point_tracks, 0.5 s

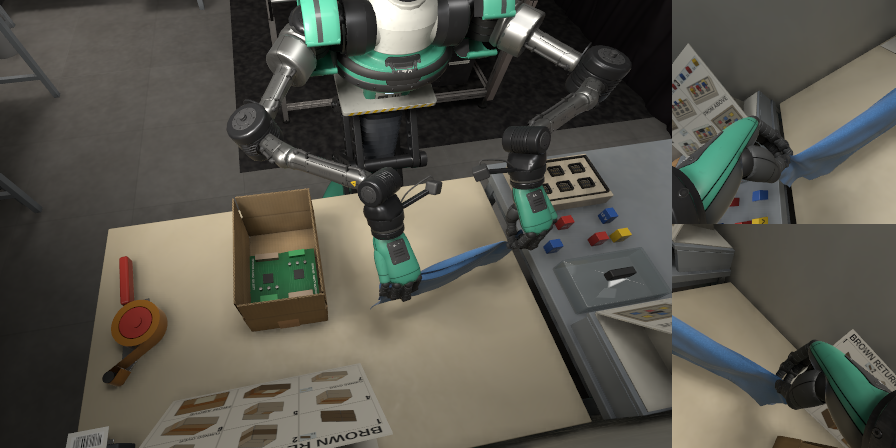R 126 117 754, 0 52 85, 37 79 -48, 0, tips 17 44 122, 22 59 125, 5 58 125, -12 54 121, -27 56 109. L 376 33 805, 0 51 86, -38 -79 48, 0, tips 14 -48 121, 22 -56 126, 4 -54 124, -13 -50 122, -27 -52 110. Base. Camera 1711, 0 -51 -86
0: (407.8, 254.3, 0.651)
1: (395.5, 276.9, 0.758)
2: (400.0, 285.5, 0.749)
3: (0.017, 0.044, 0.122)
4: (0.022, 0.059, 0.125)
5: (0.005, 0.058, 0.125)
6: (-0.012, 0.054, 0.121)
7: (-0.027, 0.056, 0.109)
10: (535.4, 207.6, 0.702)
11: (507.1, 234.5, 0.810)
12: (512.7, 242.1, 0.800)
13: (0.014, -0.048, 0.121)
14: (0.022, -0.056, 0.126)
15: (0.004, -0.054, 0.124)
16: (-0.013, -0.050, 0.122)
17: (-0.027, -0.052, 0.110)
base: (0.000, 0.000, 0.000)

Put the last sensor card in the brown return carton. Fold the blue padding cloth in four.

0: (403.1, 249.1, 0.655)
1: (391.7, 272.1, 0.763)
2: (396.5, 280.4, 0.753)
3: (0.020, 0.075, 0.104)
4: (0.020, 0.038, 0.116)
5: (0.005, 0.048, 0.120)
6: (-0.012, 0.053, 0.121)
10: (525.8, 197.8, 0.713)
11: (498.9, 225.5, 0.821)
12: (504.7, 232.7, 0.812)
13: (0.020, -0.076, 0.104)
14: (0.019, -0.035, 0.116)
15: (0.005, -0.045, 0.120)
